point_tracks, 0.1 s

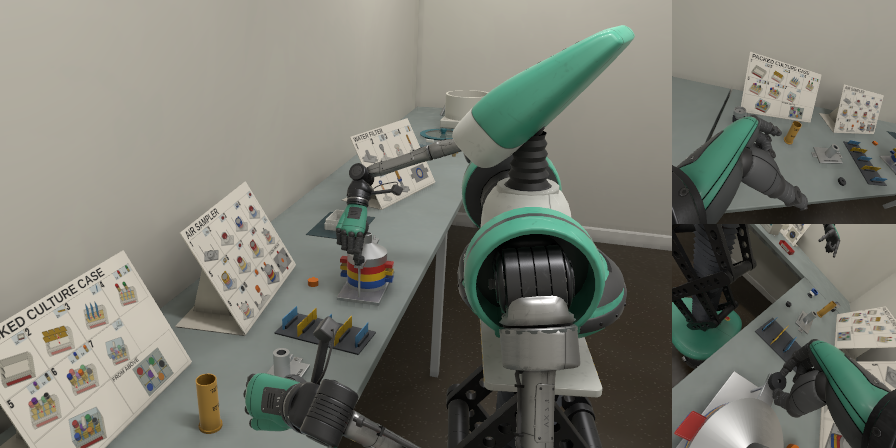R 58 88 1687, -1 93 37, -25 36 -90, 8, tips 14 30 123, 16 64 124, 7 43 71, -10 40 63, -21 39 57. L -79 253 968, 15 23 96, 98 6 -17, 68, tips 15 9 124, 15 -103 125, 6 -44 74, -10 -40 66, -21 -39 60. Base. Camera 828, -1 -93 -36
0: (357.4, 214.0, 1.642)
1: (357.7, 253.7, 1.699)
2: (355.4, 258.0, 1.674)
3: (0.014, 0.030, 0.123)
4: (0.016, 0.064, 0.124)
5: (0.007, 0.043, 0.071)
6: (-0.010, 0.040, 0.063)
7: (-0.021, 0.039, 0.057)
10: (263.2, 388.9, 0.853)
11: (311.6, 390.6, 0.960)
12: (256.3, 384.3, 0.976)
13: (0.015, 0.009, 0.124)
14: (0.015, -0.103, 0.125)
15: (0.006, -0.044, 0.074)
16: (-0.010, -0.040, 0.066)
17: (-0.021, -0.039, 0.060)
base: (0.000, 0.000, 0.000)

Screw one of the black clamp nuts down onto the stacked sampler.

0: (358.5, 214.6, 1.642)
1: (359.6, 255.1, 1.694)
2: (356.4, 257.9, 1.678)
3: (0.019, 0.065, 0.108)
4: (0.021, 0.032, 0.108)
5: (0.007, 0.043, 0.068)
6: (-0.010, 0.040, 0.060)
7: (-0.020, 0.039, 0.056)
10: (264.3, 388.4, 0.853)
11: (312.5, 390.1, 0.960)
12: (257.3, 383.9, 0.975)
13: (0.015, 0.010, 0.124)
15: (0.006, -0.044, 0.073)
17: (-0.022, -0.039, 0.060)
